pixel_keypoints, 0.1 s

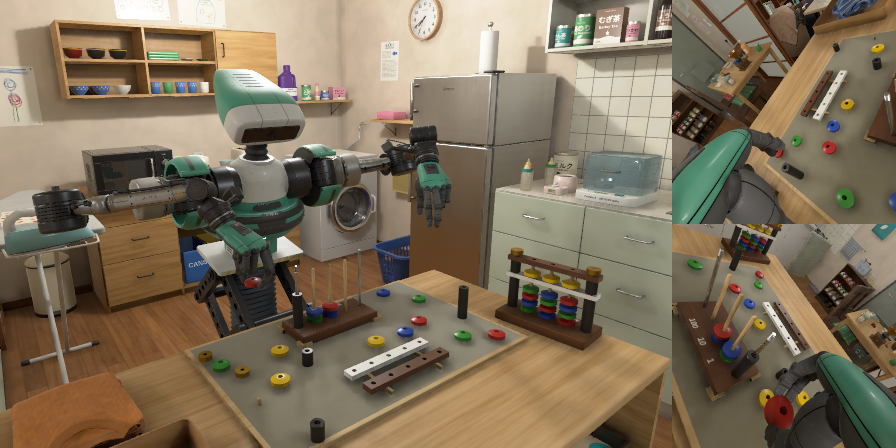R -180 122 1039, 2 96 27, 92 9 -38, 31, tips 15 22 124, 24 68 125, 6 69 126, -10 40 59, -21 40 54. L 232 -20 1219, 2 96 27, -11 -27 96, 96, tips 15 12 123, 24 -105 124, 6 -106 125, -10 -40 67, -21 -39 59. Base. Camera 557, -2 -96 -27

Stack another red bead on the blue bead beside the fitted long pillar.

R431472503427549500442552506t501513497i499494499m500493498r500501499l500501499 L590418500t500500500i499500500l500500500 B500500500
